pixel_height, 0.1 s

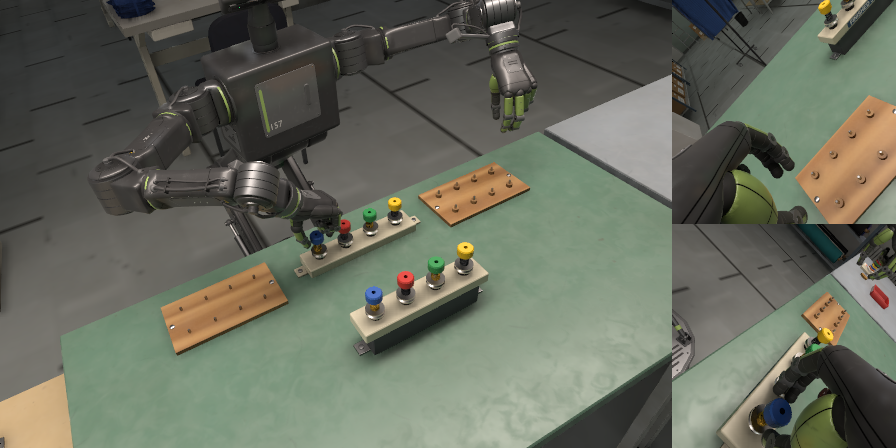R -104 663 704, 0 100 1, 75 -1 67, 35, tips 15 22 124, 24 72 126, 6 71 125, -10 40 66, -21 39 60. L 302 593 951, 0 100 0, -21 0 98, 37, tips 16 -21 124, 23 -73 126, 6 -73 125, -10 -40 66, -21 -39 59. Base. Camera 743, -7 67 74, 100 10 0

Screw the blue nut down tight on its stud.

R316235079500462500491t500504500i500494499m500495500r500500500l500500500 L502119150500500500501t500500500i500499500m499500500r500500500l500500500 B500500500
